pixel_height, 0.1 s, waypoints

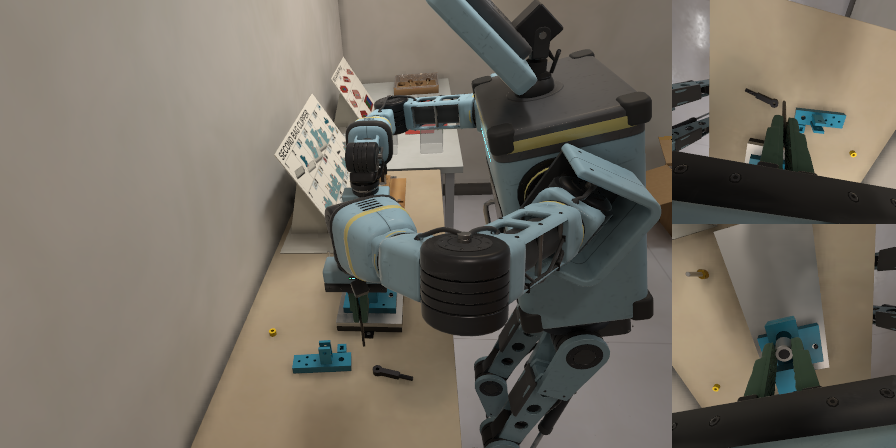R 13 666 1044, 0 100 -1, 99 -1 -15, 18. L -21 631 706, 0 100 0, -99 0 15, 5. Base. Camera 851, -6 52 86, 99 11 0

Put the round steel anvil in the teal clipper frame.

R369235179501500500482 L360314220500502501496 B500499500
